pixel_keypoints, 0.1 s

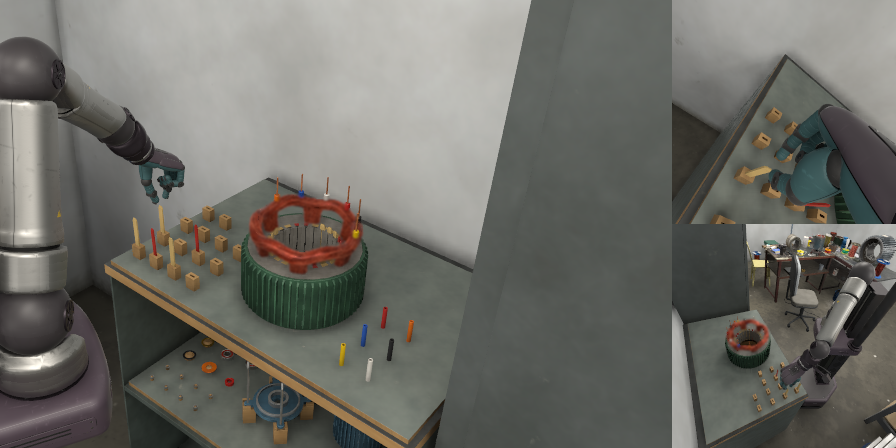R -378 -62 1564, -7 84 53, 60 -39 70, 5, tips 15 33 124, 15 61 126, 6 44 75, -10 40 66, -21 39 59. Base. Camera 951, 7 -84 -54

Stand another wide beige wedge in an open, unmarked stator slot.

R323390504320468503330461506t500500500i500500500l500500500
